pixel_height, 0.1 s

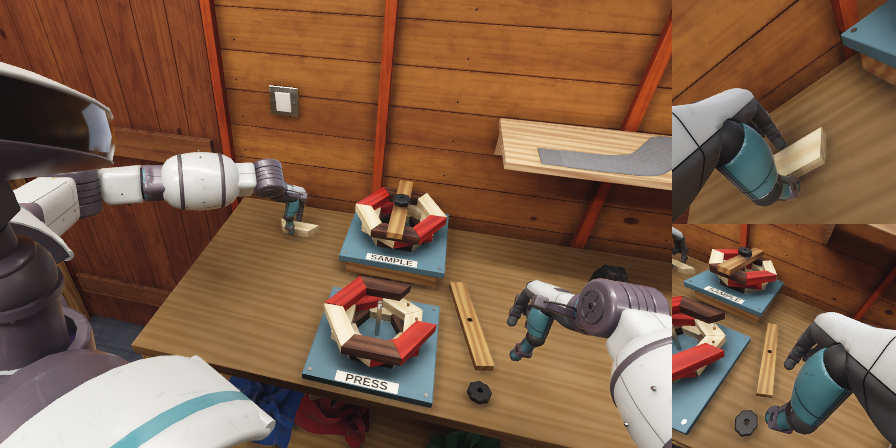R 351 658 541, -25 97 5, 23 1 97, 39, tips 22 17 153, 21 99 154, 8 54 93. L -116 806 1091, 0 100 1, -28 1 -96, 27, tips 22 -25 153, 22 -91 154, 9 -54 93. Base. Camera 839, 1 60 80, 100 -1 0

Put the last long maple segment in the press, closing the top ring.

R515334181500500500499t500500500i501501500m501500500 L295224026500500500502t500501500i500499500m500500501 B500500500
